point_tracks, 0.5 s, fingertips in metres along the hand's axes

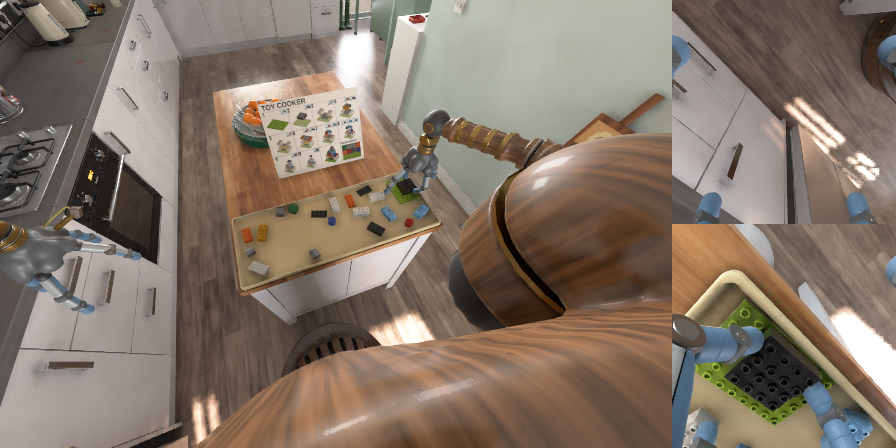R 322 -176 963, -1 52 85, 38 79 -48, 56, tips 0 -37 177, 115 0 177, 0 39 177, -116 0 177. L -684 132 626, 0 53 85, 91 -35 22, 195, tips 0 110 179, 110 0 179, 0 -110 179, -110 0 179. Camera 765, 0 -53 -85
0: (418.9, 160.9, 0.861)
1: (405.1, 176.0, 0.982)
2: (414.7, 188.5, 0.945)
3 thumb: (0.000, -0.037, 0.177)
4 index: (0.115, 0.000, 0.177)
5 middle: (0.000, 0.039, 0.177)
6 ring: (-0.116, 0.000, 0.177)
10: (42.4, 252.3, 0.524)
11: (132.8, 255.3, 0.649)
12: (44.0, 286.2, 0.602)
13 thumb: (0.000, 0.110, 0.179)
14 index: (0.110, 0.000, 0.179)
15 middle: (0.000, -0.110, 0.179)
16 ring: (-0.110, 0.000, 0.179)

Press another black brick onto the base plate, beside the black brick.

0: (417.3, 164.5, 0.876)
1: (404.9, 180.1, 0.993)
2: (412.4, 190.1, 0.963)
3 thumb: (0.000, -0.010, 0.163)
5 middle: (0.000, 0.000, 0.155)
10: (42.3, 252.5, 0.524)
11: (132.6, 255.4, 0.650)
12: (43.8, 286.3, 0.602)
